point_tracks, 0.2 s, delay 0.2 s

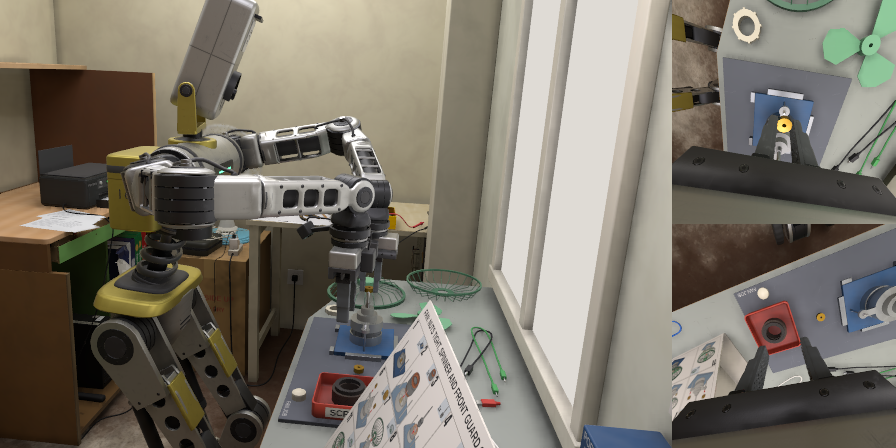R 18 151 1046, -4 97 25, 21 -23 95, 45. L 74 137 1323, -5 97 25, 98 9 -16, 19. Base. Camera 579, 4 -97 -25
0: (348.3, 243.2, 1.016)
1: (341.3, 315.5, 1.015)
2: (348.6, 301.9, 1.077)
10: (371.9, 232.8, 1.293)
11: (377.0, 285.6, 1.320)
12: (359.7, 283.7, 1.327)
base: (0.000, 0.000, 0.000)

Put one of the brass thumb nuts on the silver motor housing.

0: (348.2, 243.1, 1.016)
1: (341.2, 315.5, 1.015)
2: (348.5, 301.9, 1.077)
10: (371.2, 237.0, 1.295)
11: (375.4, 289.5, 1.322)
12: (360.2, 287.9, 1.328)
